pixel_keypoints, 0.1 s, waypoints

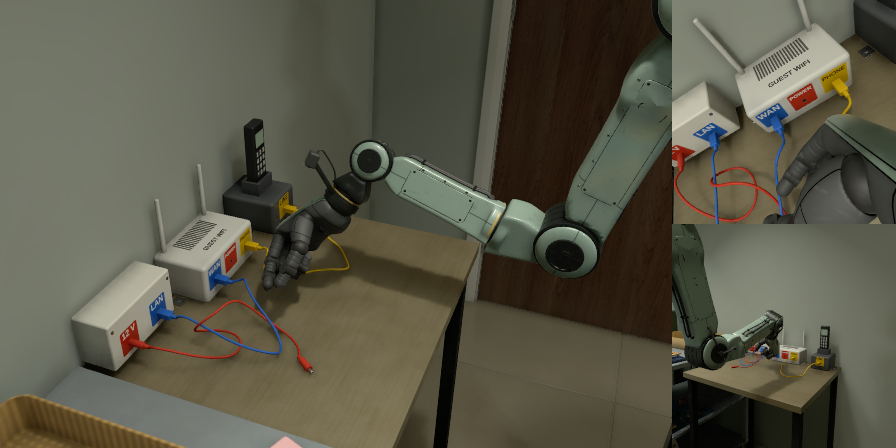R -103 95 1245, -37 85 -36, -53 13 84, 10, tips 19 35 149, 21 77 150, 8 53 90, -13 49 80. Base. Camera 1608, 0 -85 -53

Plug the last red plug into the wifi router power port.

R464493496446584495435586497t500499500i500501500m500500500r500500500 B500500500
